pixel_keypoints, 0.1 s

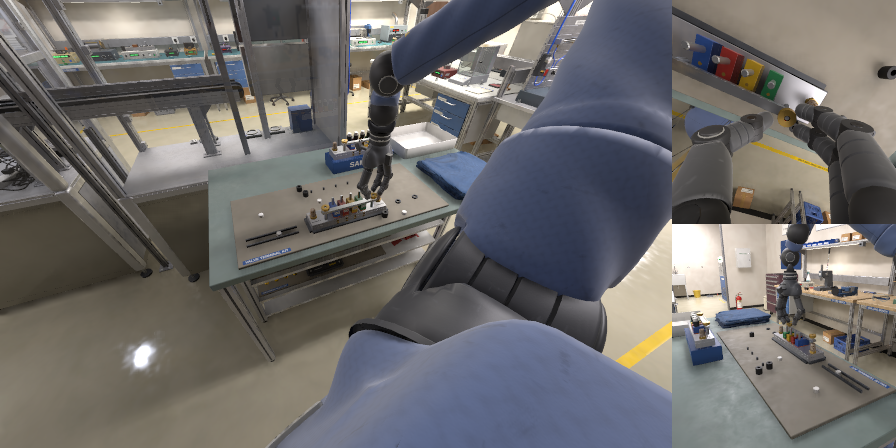R 128 -114 797, 1 71 70, 72 -49 49, 27, tips 0 -26 177, 15 24 178, -15 24 178. Base. Head -48 44. Camera 586, 0 -72 -70

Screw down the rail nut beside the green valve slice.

R540406506532455509539448503t500500500i500500500m500500500 B500500500 E500500
